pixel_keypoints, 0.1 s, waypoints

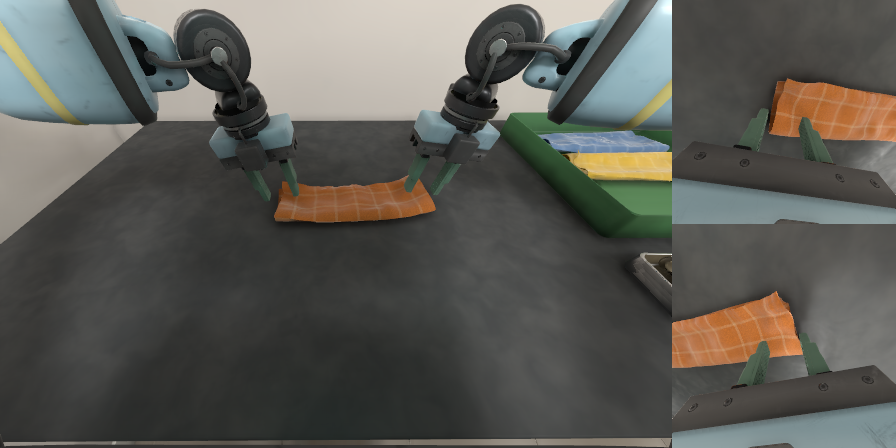R 162 -71 415, -17 66 74, 98 7 16, 43. L -102 -61 407, 17 64 75, 98 -15 -10, 44. Base. Head 0 49. Camera 312, 0 -66 -75

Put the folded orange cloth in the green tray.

R613361572565447556595450557 L418374550462456542430465538 B500500500 E500499
